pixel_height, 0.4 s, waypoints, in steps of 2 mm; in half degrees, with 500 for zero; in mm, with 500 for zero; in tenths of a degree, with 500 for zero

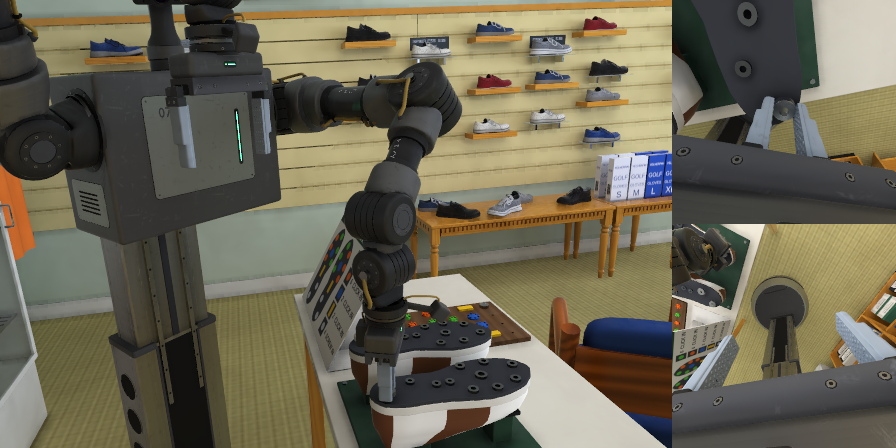R -146 86 661, 0 100 0, -65 0 -76, 110. L 59 487 717, 0 100 0, -25 0 -97, 23. Base. Camera 1442, -1 28 96, 100 5 0

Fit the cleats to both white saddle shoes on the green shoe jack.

R227150678 L386386477500500500511 B500500500
